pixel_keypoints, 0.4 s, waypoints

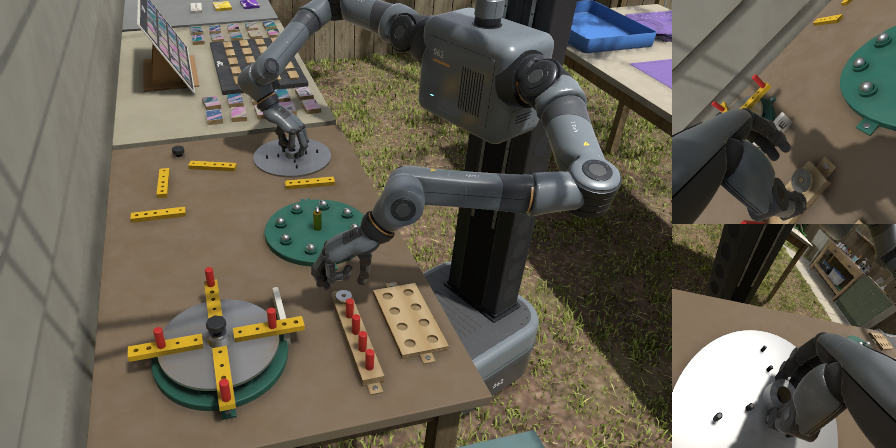R -123 -210 1743, 0 81 58, 85 30 -42, 30, tips 17 22 123, 26 69 124, 6 69 124, -13 40 62. L 16 108 1214, 1 81 58, 100 -2 1, 52, tips 17 -13 124, 27 -81 125, 6 -81 125, -13 -40 67. Base. Camera 871, 0 -81 -58

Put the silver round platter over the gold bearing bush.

R454316489450373488461377491t503535487i499482495m500482493r500501496 L507507500527579500488580500t500500500i500500500m500499500r500500500 B500500500
